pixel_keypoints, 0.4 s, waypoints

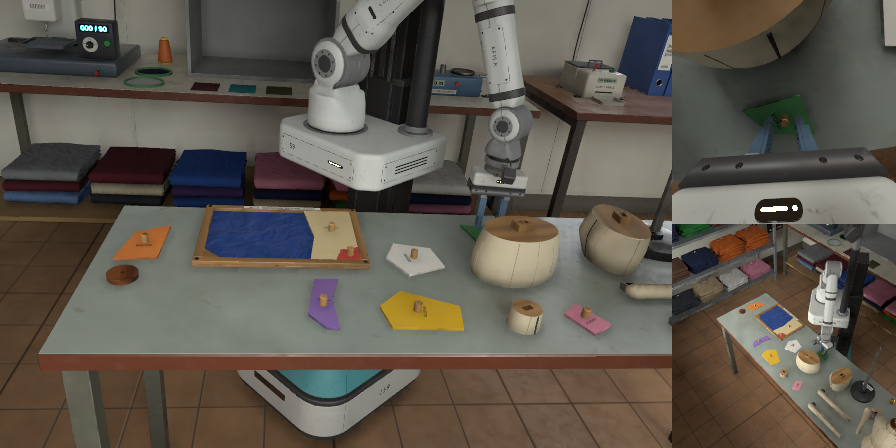R 331 -3 1214, -8 89 45, -100 -8 -1, 30. Base. Camera 1294, 7 -89 -45

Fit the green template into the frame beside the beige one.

R660426504660504503637501503 B500500500
